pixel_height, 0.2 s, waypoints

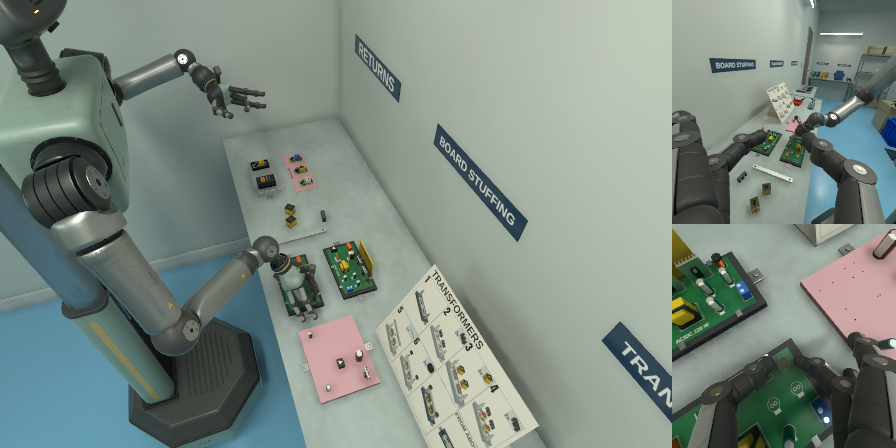R -74 1091 710, 55 83 -12, -18 -3 -98, 20, tips 0 -20 144, 23 78 145, 0 18 147, -23 77 145. L -316 715 1155, 62 9 -78, -78 1 -62, 39, tips 0 29 145, 23 -99 132, 0 -28 146, -23 -99 132. Base. Camera 1125, 0 73 68, 100 0 0

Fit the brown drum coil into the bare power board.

R313294035500500500502t500498501i500500500m500500500r500500500 L237111410500500500501t500501500i500496496m500500500r500496496 B500500500
